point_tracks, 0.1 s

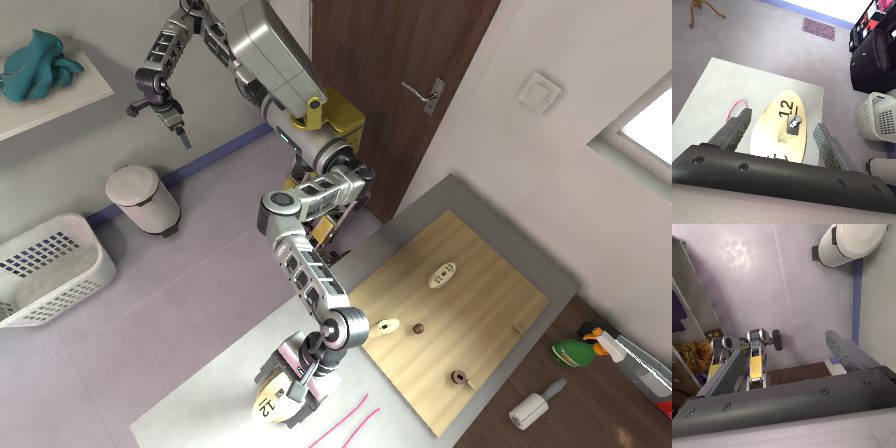R -526 -299 1080, -8 45 89, -66 -69 30, 110. L -106 316 590, -57 73 38, -67 -68 29, 86. Base. Camera 1827, 8 -45 -89
0: (162.5, 105.2, 0.974)
1: (186.9, 145.4, 1.061)
2: (166.9, 121.4, 1.100)
10: (312.9, 359.1, 0.545)
11: (259.2, 373.1, 0.605)
12: (295.4, 421.7, 0.574)
base: (0.000, 0.000, 0.000)

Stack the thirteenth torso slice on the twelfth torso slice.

10: (316.7, 355.1, 0.539)
11: (262.3, 369.6, 0.600)
12: (299.0, 418.6, 0.569)
